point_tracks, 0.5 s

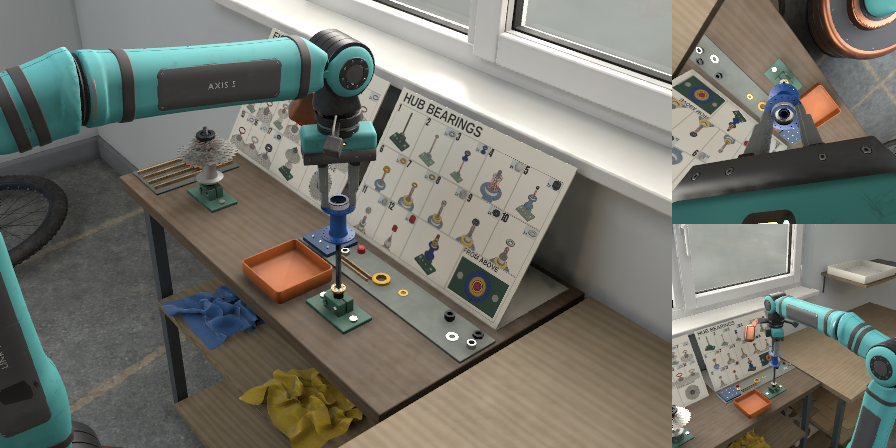R 4 -43 1249, 0 84 54, -99 8 -12, 33. Camera 873, 0 -84 -54
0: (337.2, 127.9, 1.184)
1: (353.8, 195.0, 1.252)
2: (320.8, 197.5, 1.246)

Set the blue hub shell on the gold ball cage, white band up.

0: (337.1, 151.3, 1.205)
1: (350.5, 216.2, 1.273)
2: (324.2, 218.3, 1.268)
